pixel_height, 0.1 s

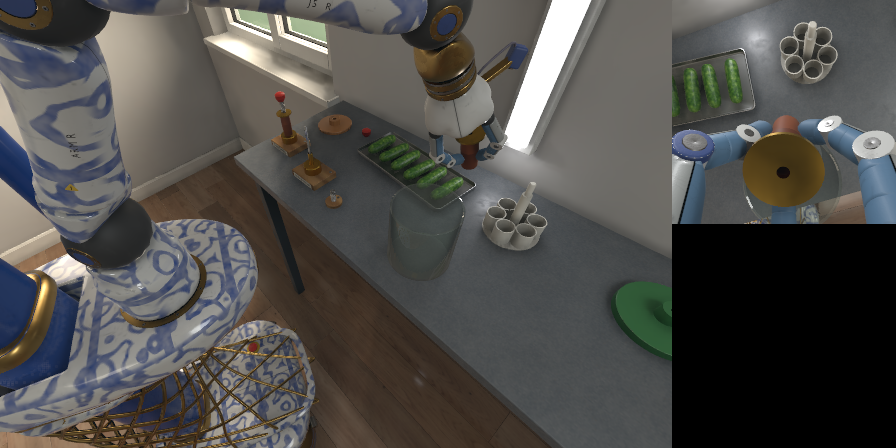R 186 324 426, 40 89 24, -8 29 -95, 21, tips 0 -18 145, 17 11 145, -15 8 145. Base. Camera 572, -6 75 66, 100 9 0

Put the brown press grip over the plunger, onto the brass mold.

R441131255500495502485t500520489i474483482m525486482 B500500500
